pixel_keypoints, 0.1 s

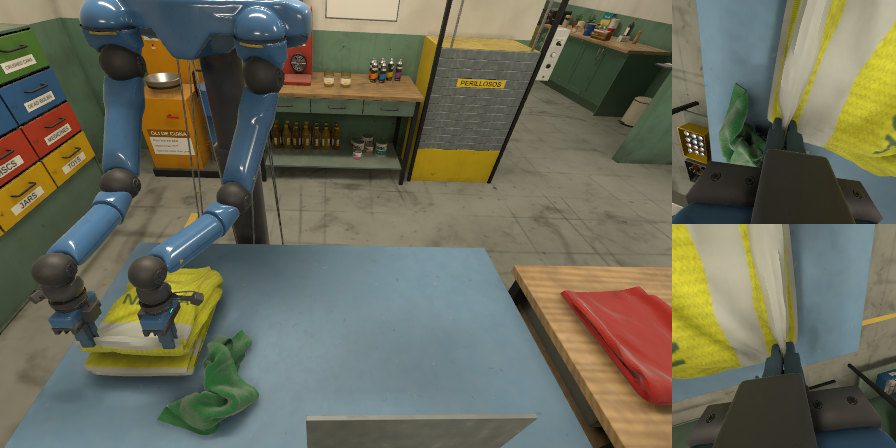R -625 295 799, -3 87 49, 5 49 -87, 7. L -426 302 806, -4 87 49, -5 -49 87, 8. Base. Camera 1690, 5 -76 -65

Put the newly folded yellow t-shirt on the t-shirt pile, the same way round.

R238628499258672501252686502 L324631498337676497333685506 B500500500
